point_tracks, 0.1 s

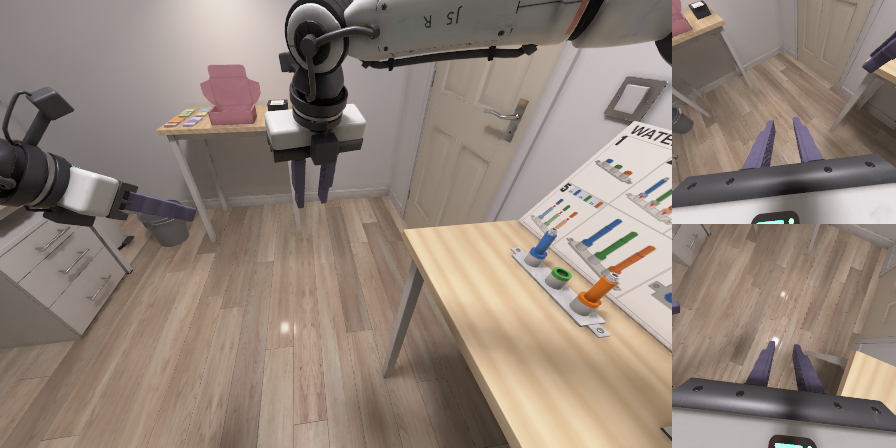R -46 -50 458, -13 55 83, 93 -23 30, 33. L -285 -24 444, 28 15 95, 92 24 -31, 34. Base. Head -12 38. Camera 1270, 0 -79 -62
0: (314.2, 143.8, 0.358)
1: (296.4, 199.0, 0.450)
2: (323.7, 193.4, 0.466)
10: (98.4, 191.9, 0.330)
11: (188.4, 213.4, 0.436)
12: (166.8, 206.7, 0.452)
base: (0.000, 0.000, 0.000)
head: (-0.208, 0.663)

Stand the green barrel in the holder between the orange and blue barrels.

0: (314.2, 143.6, 0.358)
1: (296.3, 199.0, 0.449)
2: (323.7, 193.3, 0.465)
10: (97.9, 191.9, 0.329)
11: (188.2, 213.4, 0.435)
12: (166.5, 206.6, 0.452)
base: (-0.054, 0.000, 0.000)
